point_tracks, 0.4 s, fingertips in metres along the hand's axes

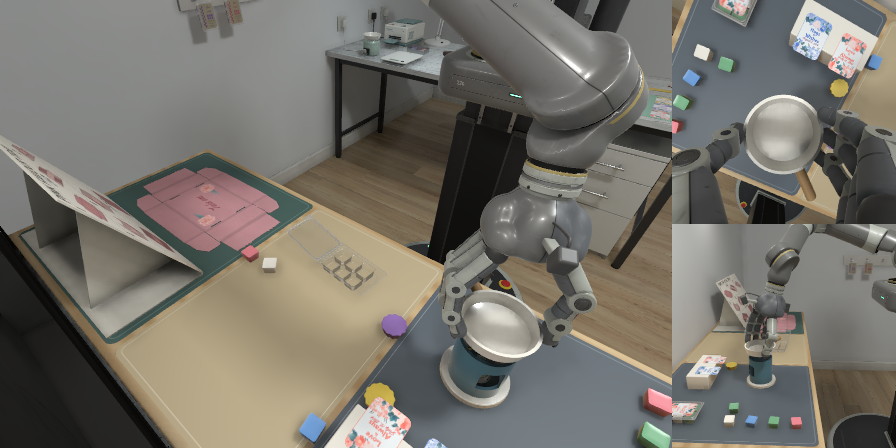R 213 122 468, -10 90 42, -96 -20 20, 96, tips 0 -61 176, 30 51 178, 0 58 178, -30 47 178. Base. Camera 535, 0 -78 -63
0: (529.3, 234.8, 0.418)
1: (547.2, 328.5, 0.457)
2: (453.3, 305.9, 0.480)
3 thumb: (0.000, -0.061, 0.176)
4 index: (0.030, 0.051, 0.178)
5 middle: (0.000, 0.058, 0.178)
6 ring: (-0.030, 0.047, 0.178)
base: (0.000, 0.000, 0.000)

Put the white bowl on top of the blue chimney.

0: (527.6, 235.8, 0.420)
1: (539.4, 327.3, 0.461)
2: (458.1, 307.8, 0.481)
3 thumb: (0.000, -0.045, 0.176)
4 index: (0.030, 0.041, 0.178)
5 middle: (0.000, 0.049, 0.178)
6 ring: (-0.030, 0.038, 0.177)
